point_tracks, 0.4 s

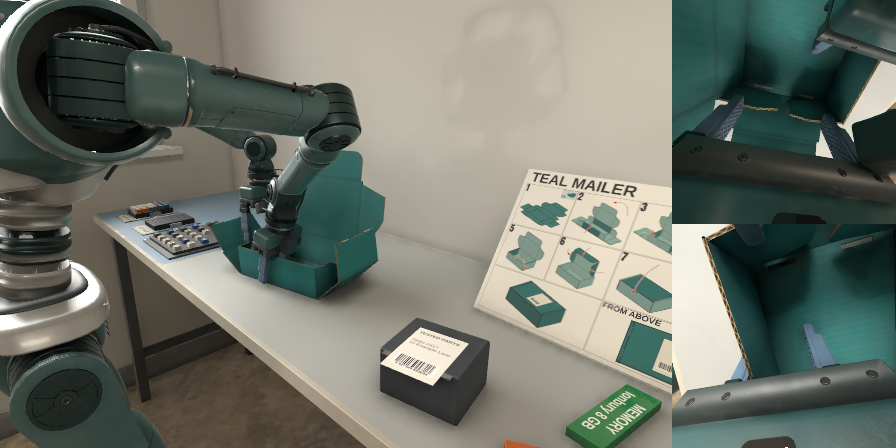R -148 116 1021, -19 88 43, 62 -24 75, 49. L -178 20 1096, 1 97 26, -60 21 -77, 100. Base. Camera 422, -2 -96 -29
0: (278.4, 227.6, 0.969)
1: (260.6, 277.5, 0.995)
2: (282.0, 268.0, 1.047)
10: (261.4, 183.5, 1.065)
11: (245.8, 236.5, 1.050)
12: (280.4, 225.7, 1.143)
base: (0.000, 0.000, 0.000)

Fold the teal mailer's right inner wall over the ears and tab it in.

0: (280.0, 232.8, 0.976)
1: (261.2, 282.4, 0.999)
2: (282.7, 273.2, 1.052)
10: (261.2, 186.8, 1.067)
11: (245.4, 238.9, 1.054)
12: (278.5, 229.7, 1.140)
